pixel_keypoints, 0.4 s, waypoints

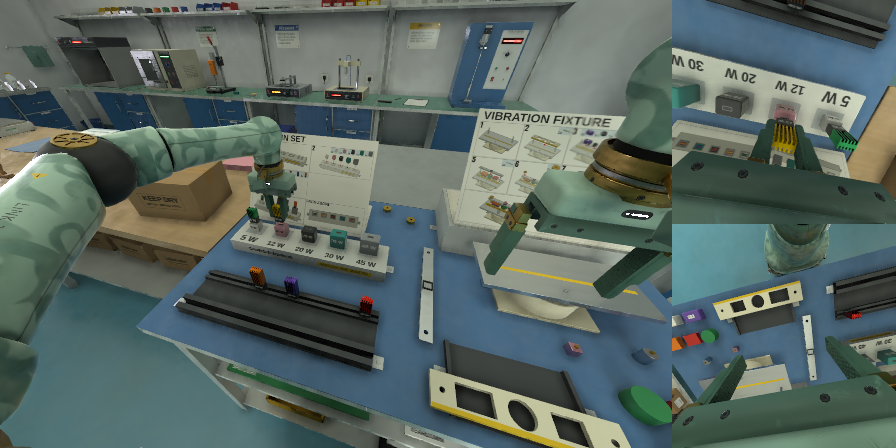R 257 60 272, 0 78 63, -96 -18 22, 110. L -162 -31 632, 0 78 63, -96 -17 21, 25. Base. Camera 457, 0 -77 -63

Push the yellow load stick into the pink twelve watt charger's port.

R789443505 L435434519440490514446490522 B500500500
